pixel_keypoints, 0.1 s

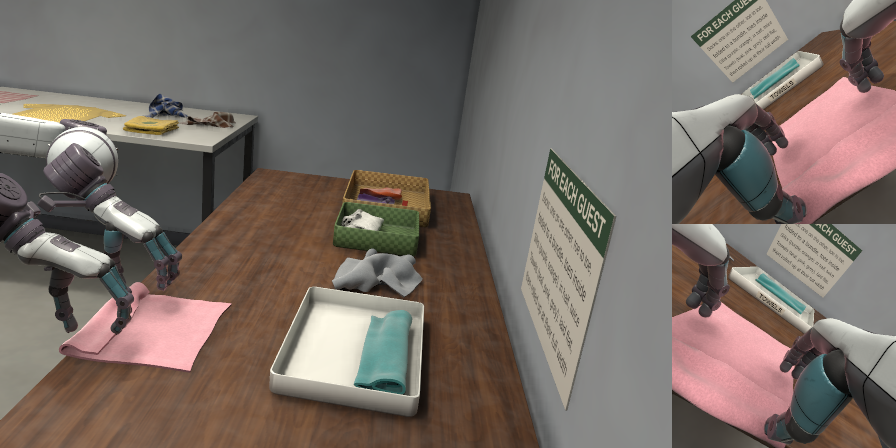R -410 164 1076, 11 95 30, 99 -8 -12, 68, tips 21 12 153, 30 100 155, 5 100 155. L -380 110 1244, 11 95 30, -97 3 25, 74, tips 22 -6 153, 30 -100 154, 6 -100 155. Base. Camera 1402, 9 -94 -33

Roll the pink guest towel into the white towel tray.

R249536496241637496287633497t500504501i500501500m500501500 L300489497292575496330575498t499491500i500500500m500500500 B500500500
